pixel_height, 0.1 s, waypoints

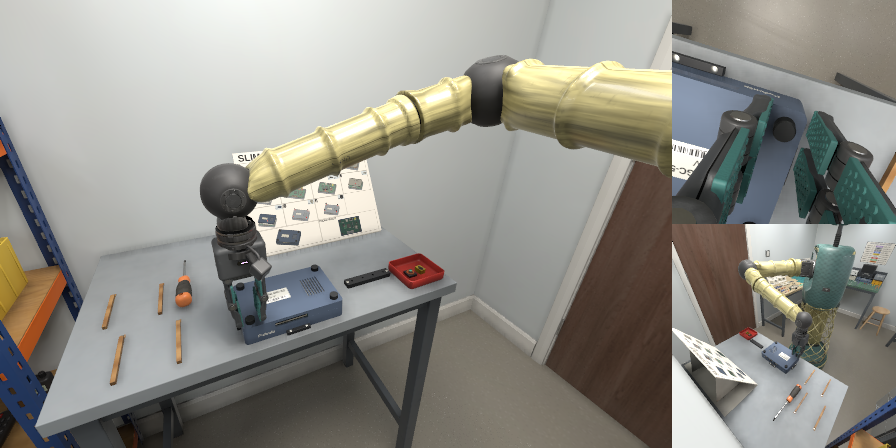R -161 397 447, 0 100 0, -90 0 -43, 29. Base. Camera 472, 0 44 90, 100 -1 0

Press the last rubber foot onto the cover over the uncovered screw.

R245291114500500500540 B500500500
